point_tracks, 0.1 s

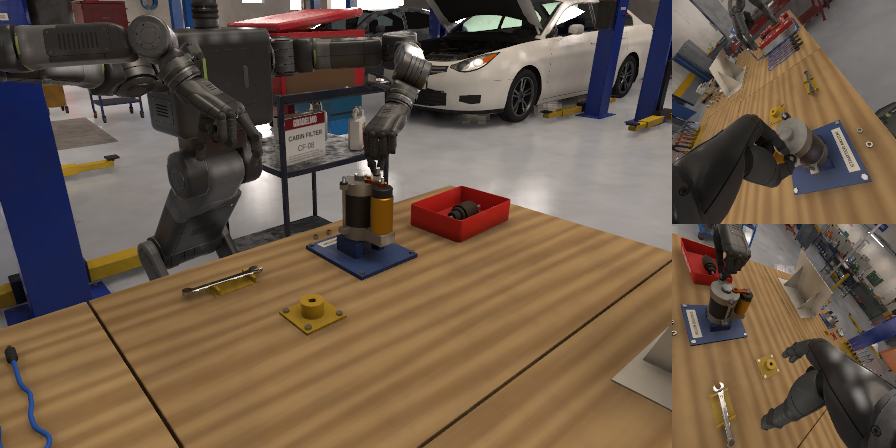R -194 -123 894, 2 92 39, 97 7 -22, 92, tips 15 -7 124, 24 100 125, 6 100 125, -10 40 66, -22 39 59. L 91 -129 1109, 0 92 38, 62 -30 72, 1, tips 15 -36 124, 16 -58 126, 7 -45 63, -10 -43 56, -22 -42 51. Base. Camera 1312, -2 -92 -39
0: (219.5, 85.5, 0.847)
1: (198.3, 153.1, 0.906)
2: (256.1, 155.8, 0.881)
3: (0.015, -0.007, 0.124)
4: (0.024, 0.100, 0.125)
5: (0.006, 0.100, 0.125)
6: (-0.010, 0.040, 0.066)
7: (-0.022, 0.039, 0.059)
10: (377.7, 110.4, 1.063)
11: (378.7, 163.9, 1.117)
12: (373.4, 165.9, 1.102)
13: (0.015, -0.036, 0.124)
14: (0.016, -0.058, 0.126)
15: (0.007, -0.045, 0.063)
16: (-0.010, -0.043, 0.056)
17: (-0.022, -0.042, 0.051)
base: (0.000, 0.000, 0.000)

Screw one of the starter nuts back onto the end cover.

0: (219.6, 86.0, 0.847)
1: (198.3, 153.5, 0.906)
2: (256.1, 156.2, 0.881)
6: (-0.010, 0.040, 0.065)
7: (-0.021, 0.039, 0.060)
10: (378.1, 111.1, 1.063)
11: (380.3, 164.9, 1.114)
12: (372.4, 166.0, 1.106)
13: (0.016, -0.048, 0.120)
14: (0.018, -0.044, 0.120)
16: (-0.011, -0.044, 0.055)
17: (-0.021, -0.041, 0.051)
